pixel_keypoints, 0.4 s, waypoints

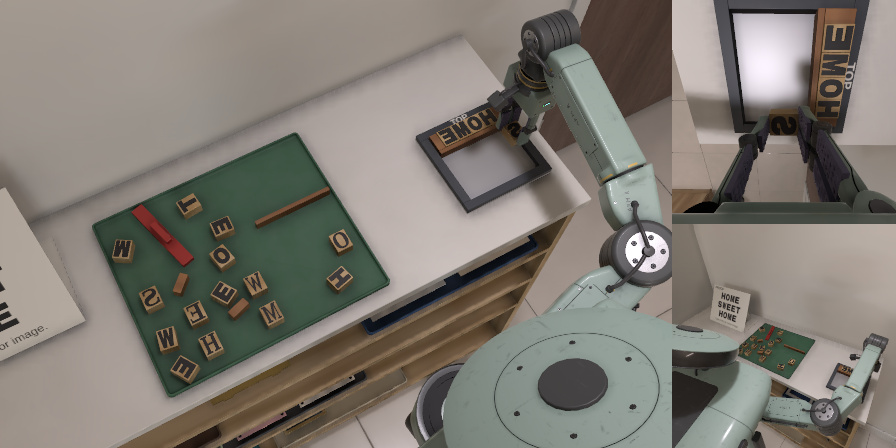R 331 -178 1384, 0 46 89, -48 -78 40, 35. Base. Camera 1226, -1 -45 -89

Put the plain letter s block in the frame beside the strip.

R691296503680362508673350498 B500500500
